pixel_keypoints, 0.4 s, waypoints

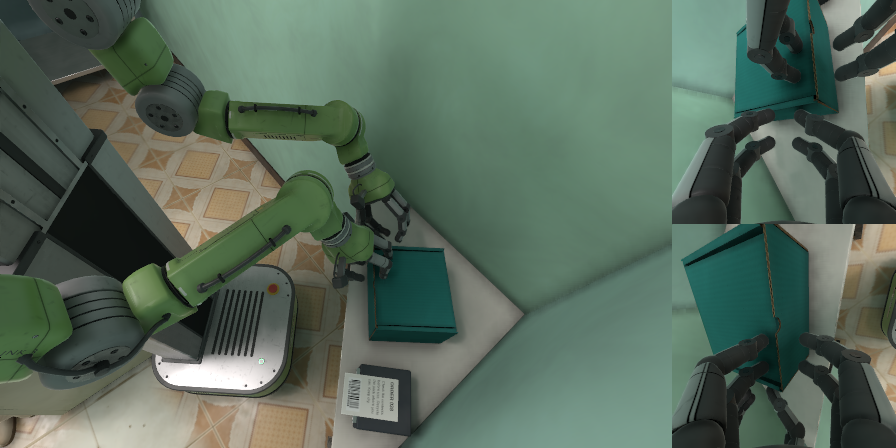R 73 90 651, 47 50 73, -88 17 45, 33, tips 18 -24 146, 18 25 147, -18 25 147, -18 -27 147. L 121 20 687, 44 83 34, -82 22 54, 20, tips 18 18 147, 18 -18 147, -18 -18 147, -18 18 147. Base. Camera 701, 4 -52 -85

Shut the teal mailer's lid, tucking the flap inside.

R504522492540560497520563490t501504500i500494500m500495500r500508499 L533436494545512497565506491t500501500i500500500m500500500r500500500 B500500500
